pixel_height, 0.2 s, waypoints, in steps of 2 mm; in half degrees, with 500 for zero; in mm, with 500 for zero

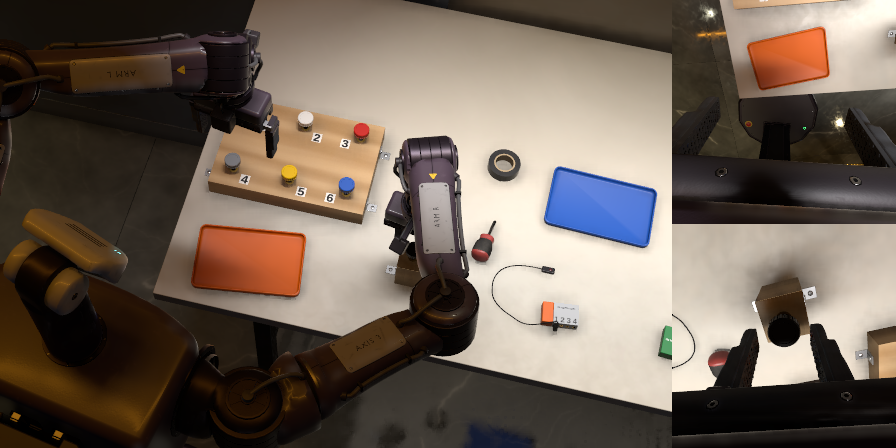R 168 1746 901, 0 100 0, -92 0 38, 45. L -132 1495 961, 0 100 0, 92 0 -39, 110. Camera 2667, 1 88 47, 100 -2 0

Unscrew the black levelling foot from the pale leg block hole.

R413247454500500500499 L236136586500500500500
